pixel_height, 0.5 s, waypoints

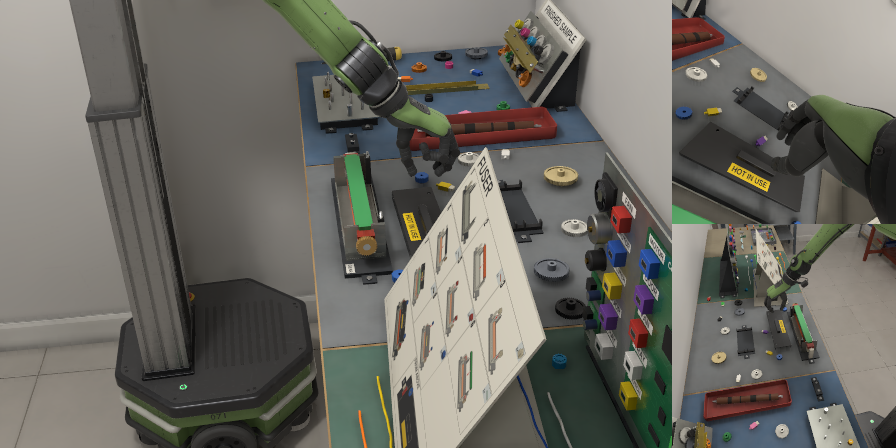R 109 710 1295, 0 100 0, 100 0 9, 28, tips 15 26 125, 24 68 125, 6 68 125, -10 40 66. Base. Camera 843, -3 53 85, 100 6 0

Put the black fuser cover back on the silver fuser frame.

R426207052501500500499t500500500i500500500m500501500r500500500 B500500500
